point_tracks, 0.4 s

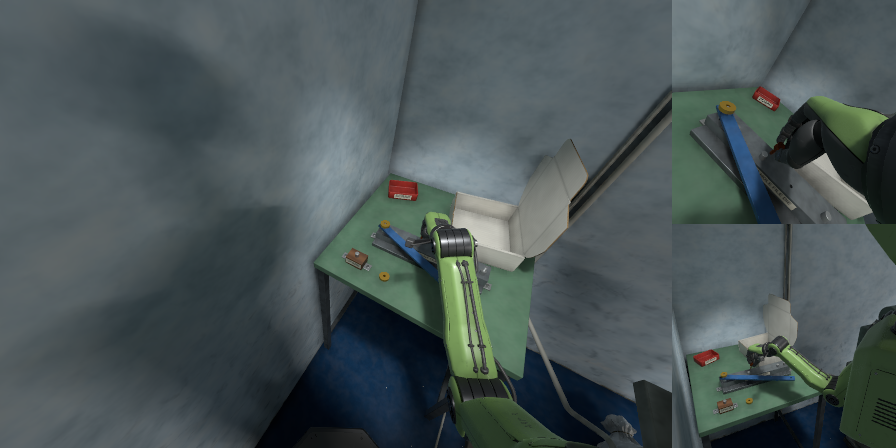R 266 38 744, 6 45 89, 24 -87 43, 6, tips 14 35 124, 21 59 125, 4 52 124, -12 51 122. Base. Head 1 45. Camera 677, 0 -70 -71
0: (436.0, 216.5, 0.638)
1: (423.6, 239.4, 0.739)
2: (424.3, 231.8, 0.750)
3: (0.014, 0.035, 0.124)
4: (0.021, 0.059, 0.125)
5: (0.004, 0.052, 0.124)
6: (-0.012, 0.051, 0.122)
base: (0.000, 0.000, 0.000)
head: (0.016, 0.790)

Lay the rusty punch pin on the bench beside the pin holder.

0: (408.2, 220.8, 0.642)
1: (396.4, 233.6, 0.756)
2: (396.7, 227.3, 0.761)
3: (0.016, 0.040, 0.123)
4: (0.021, 0.053, 0.124)
5: (0.004, 0.053, 0.125)
